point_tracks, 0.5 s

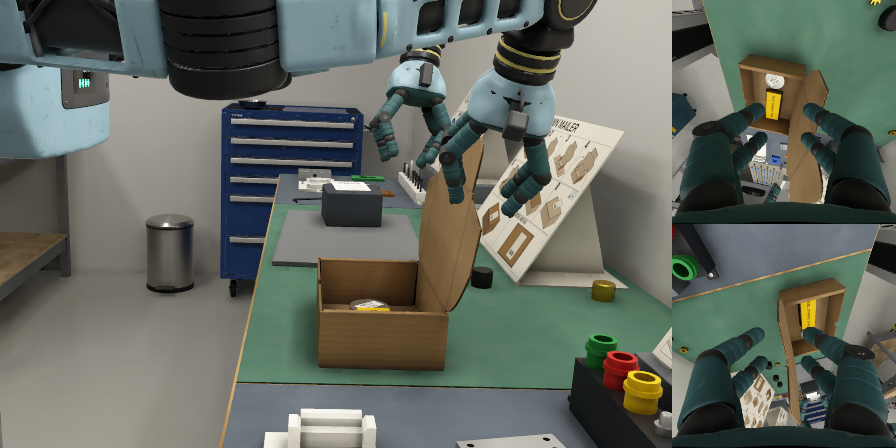R 159 -37 770, -15 81 56, -97 -24 8, 39, tips 18 -28 131, 19 28 131, -19 28 131, -19 -27 132. L 105 -103 1055, -14 98 -12, 97 16 19, 39, tips 19 28 131, 19 -28 131, -19 -27 131, -19 28 131. Base. Camera 357, 4 -97 -22
0: (516.7, 84.9, 0.703)
1: (510.9, 194.8, 0.768)
2: (456.4, 181.9, 0.773)
3: (0.018, -0.028, 0.131)
4: (0.019, 0.028, 0.131)
5: (-0.019, 0.028, 0.131)
6: (-0.019, -0.027, 0.132)
10: (417.1, 73.9, 1.069)
11: (426.0, 156.0, 1.060)
12: (387.7, 148.8, 1.049)
13: (0.019, 0.028, 0.131)
14: (0.019, -0.028, 0.131)
15: (-0.019, -0.027, 0.131)
16: (-0.019, 0.028, 0.131)
base: (0.000, 0.000, 0.000)

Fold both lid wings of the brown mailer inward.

0: (517.0, 85.0, 0.703)
1: (511.1, 194.9, 0.768)
2: (456.6, 182.0, 0.772)
6: (-0.019, -0.027, 0.131)
10: (443.5, 75.3, 1.098)
11: (452.9, 154.8, 1.086)
12: (416.3, 147.2, 1.072)
15: (-0.019, -0.028, 0.131)
